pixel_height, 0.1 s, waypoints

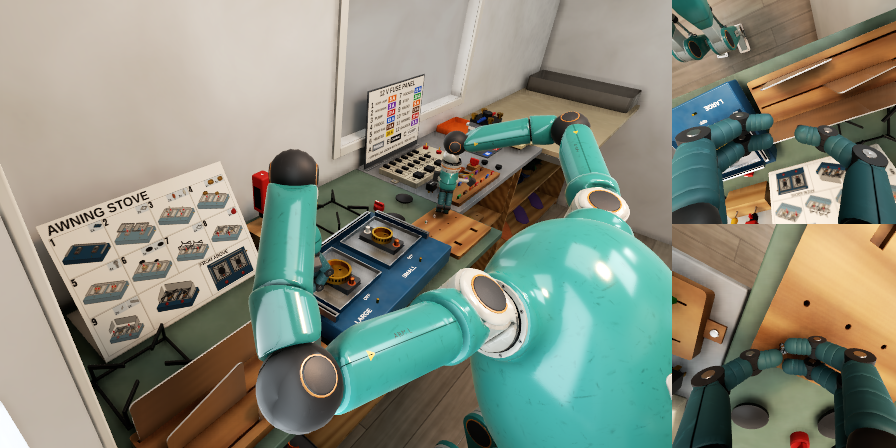R 380 732 1217, 0 100 1, -19 1 -98, 0, tips 0 -10 129, 12 9 131, -12 5 130. L -47 528 572, 0 100 0, -90 0 -43, 20, tips 0 19 129, 12 -18 131, -12 -18 131. Base. Camera 752, 3 55 83, 100 -5 0

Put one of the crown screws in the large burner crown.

R440209020500500500501t500501500i500498499m500500500 L294292224500500500501t500500500i500500500m500500500 B500499500
